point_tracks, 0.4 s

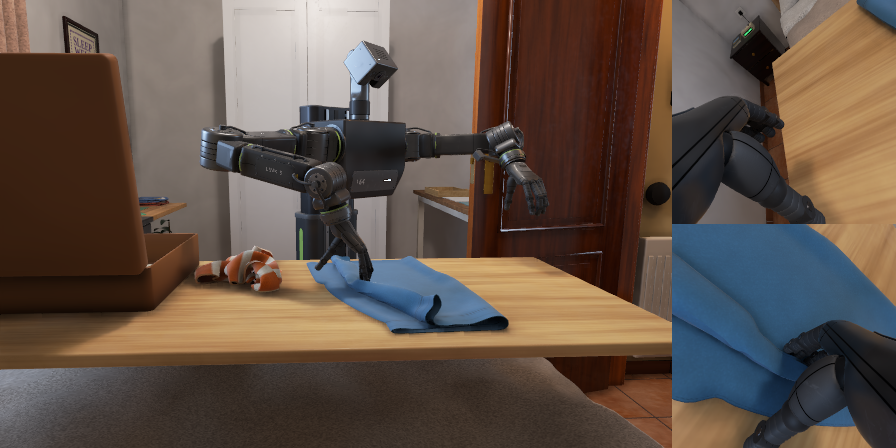R 11 106 972, -33 93 14, 94 33 6, 81, tips 12 -11 103, 18 89 104, 3 89 106, -11 90 102, -23 88 86. L 456 -38 1136, 1 99 16, -30 -15 94, 81, tips 13 10 103, 18 -89 104, 3 -89 106, -11 -90 102, -23 -88 86. Base. Camera 1090, 0 -99 -15
0: (359.7, 220.0, 0.955)
1: (317.9, 265.1, 0.969)
2: (362.5, 280.4, 0.975)
3: (0.012, -0.011, 0.103)
4: (0.018, 0.089, 0.104)
5: (0.003, 0.089, 0.106)
6: (-0.011, 0.090, 0.102)
7: (-0.023, 0.088, 0.086)
10: (521.9, 158.9, 1.118)
11: (505.9, 205.5, 1.184)
12: (533.6, 210.2, 1.089)
13: (0.013, 0.010, 0.103)
14: (0.018, -0.089, 0.104)
15: (0.003, -0.089, 0.106)
16: (-0.011, -0.090, 0.102)
17: (-0.023, -0.088, 0.086)
base: (0.000, 0.000, 0.000)

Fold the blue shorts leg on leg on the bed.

0: (347.9, 220.2, 0.953)
1: (306.1, 265.3, 0.967)
2: (350.8, 280.7, 0.973)
3: (0.012, -0.010, 0.104)
6: (-0.011, 0.090, 0.103)
10: (521.9, 158.9, 1.118)
11: (505.9, 205.5, 1.183)
12: (533.5, 210.1, 1.089)
13: (0.013, 0.009, 0.104)
14: (0.018, -0.088, 0.105)
15: (0.003, -0.089, 0.105)
17: (-0.023, -0.087, 0.087)
